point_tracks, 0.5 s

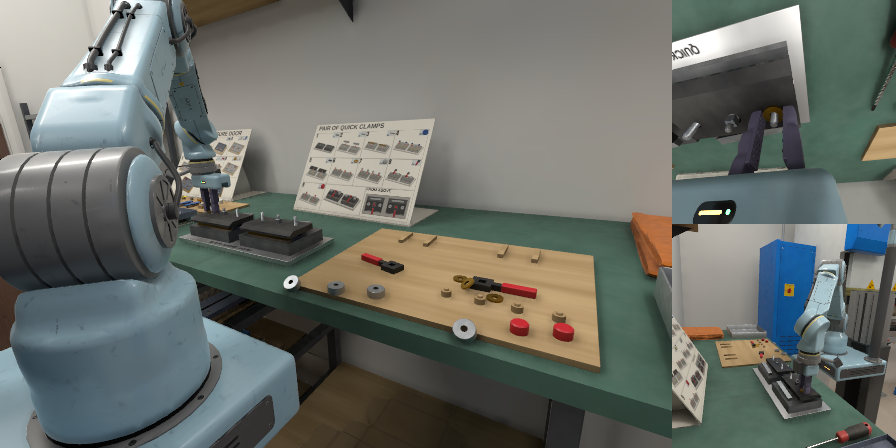R -333 -45 915, 5 96 28, -83 -11 55, 22. Base. Camera 267, -6 -96 -28
0: (200.4, 159.5, 0.881)
1: (212.9, 206.5, 0.903)
2: (202.9, 205.1, 0.926)
base: (0.000, 0.000, 0.000)

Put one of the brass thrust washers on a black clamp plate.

0: (200.7, 161.1, 0.883)
1: (212.4, 207.9, 0.906)
2: (203.8, 206.7, 0.926)
